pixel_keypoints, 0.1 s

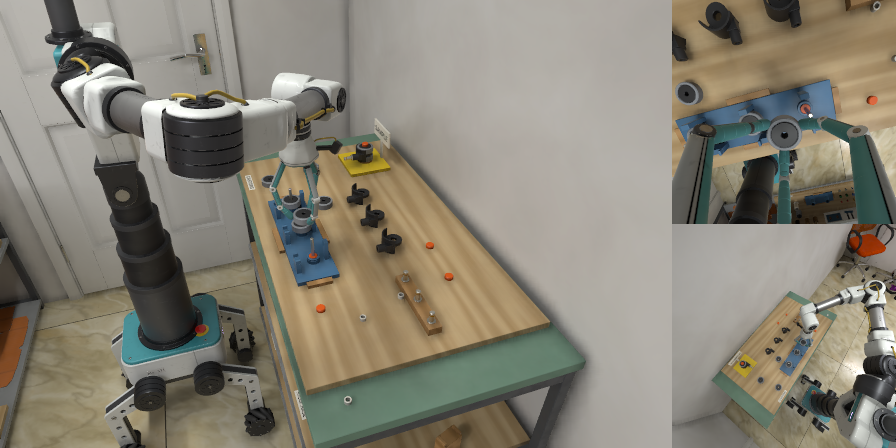R -76 -23 1140, 3 81 59, -46 53 -71, 43, tips 0 -28 199, 24 15 199, -24 14 199. Base. Camera 782, -3 -81 -59

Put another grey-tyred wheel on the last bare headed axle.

R463416500472476496461492505t500515496i478488493m520488493 B504468501
